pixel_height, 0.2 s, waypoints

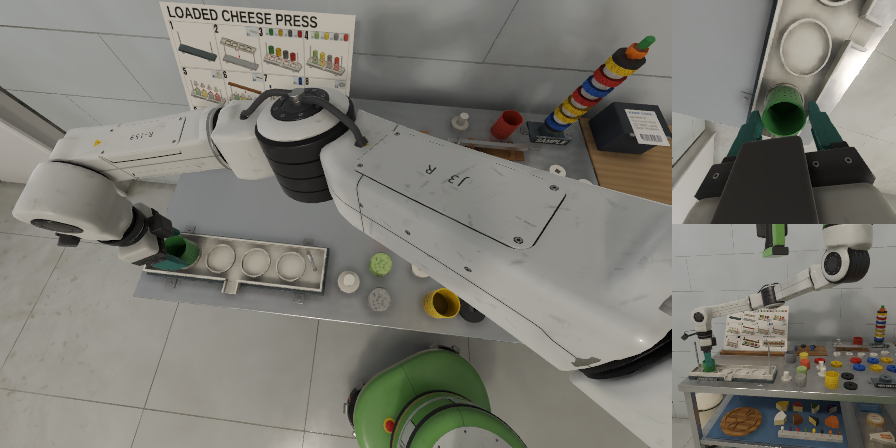R -346 511 142, 0 100 0, 41 0 -91, 66. Base. Head -24 69. Camera 583, 0 93 36, 100 0 0

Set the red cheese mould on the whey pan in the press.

R172242094 B500500500
